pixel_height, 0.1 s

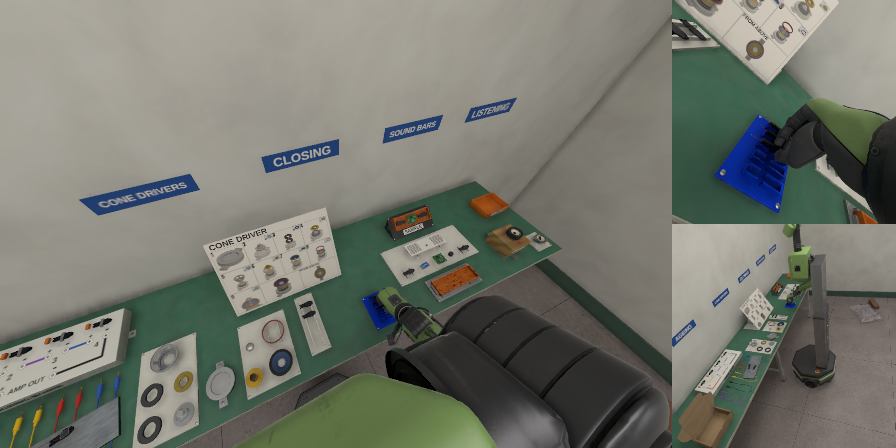R 176 824 297, 5 98 19, -43 -15 89, 3, tips 15 37 125, 24 55 125, 6 55 125, -10 42 59. Base. Camera 857, 0 77 64, 100 0 0

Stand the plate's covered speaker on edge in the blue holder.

R383303035500500500501t500499500i500501500m500501500r500499501 B500500500
